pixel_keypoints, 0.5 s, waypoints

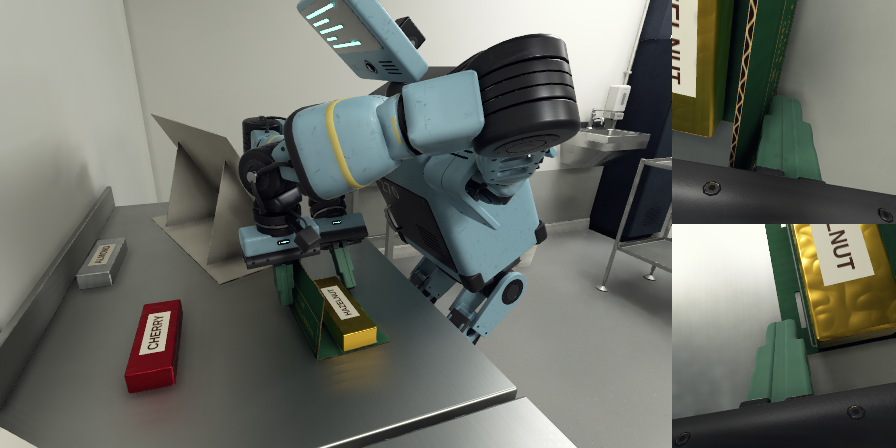R 22 104 681, 26 92 -31, -93 14 -35, 0. L -81 115 609, 3 92 40, -93 18 -34, 0. Base. Camera 371, 1 -93 -38

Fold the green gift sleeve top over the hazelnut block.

R494497501516587503506590503 L461480504456587499471583502 B500500500
